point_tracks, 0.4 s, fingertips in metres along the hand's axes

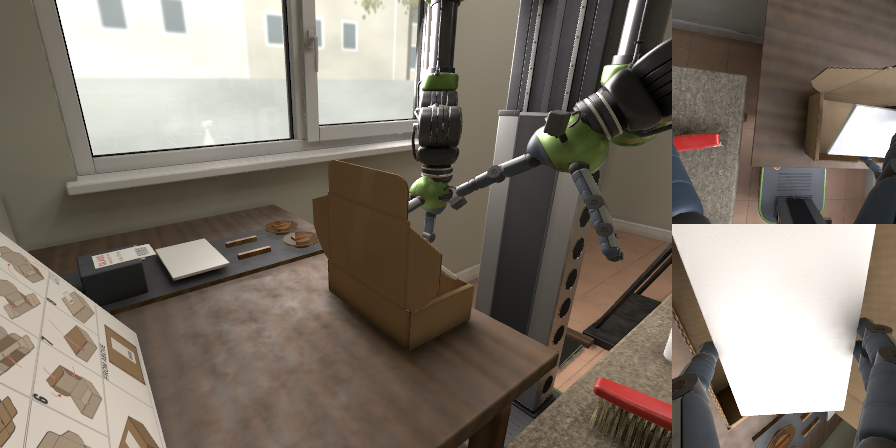R 129 41 709, -50 86 -6, -66 -43 -62, 126, tips 0 -72 146, 12 72 147, -12 72 146. L 245 1 480, -46 88 11, -57 -39 72, 126, tips 0 103 127, 12 -103 129, -12 -103 129. Base. Camera 410, -2 -94 -34
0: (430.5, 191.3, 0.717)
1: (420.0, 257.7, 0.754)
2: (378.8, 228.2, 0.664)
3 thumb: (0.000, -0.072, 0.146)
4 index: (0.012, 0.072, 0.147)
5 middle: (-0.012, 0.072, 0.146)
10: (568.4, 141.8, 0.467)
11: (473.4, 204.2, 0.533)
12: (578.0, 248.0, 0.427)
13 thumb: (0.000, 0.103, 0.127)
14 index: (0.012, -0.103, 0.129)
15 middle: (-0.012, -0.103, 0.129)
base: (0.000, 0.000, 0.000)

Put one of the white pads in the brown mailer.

0: (421.7, 211.7, 0.718)
1: (415.1, 274.4, 0.760)
2: (374.4, 257.4, 0.678)
3 thumb: (0.000, -0.062, 0.149)
4 index: (0.012, 0.064, 0.149)
5 middle: (-0.012, 0.063, 0.149)
10: (568.4, 141.8, 0.467)
11: (473.4, 204.2, 0.533)
12: (578.1, 248.0, 0.427)
base: (0.000, 0.000, -0.001)
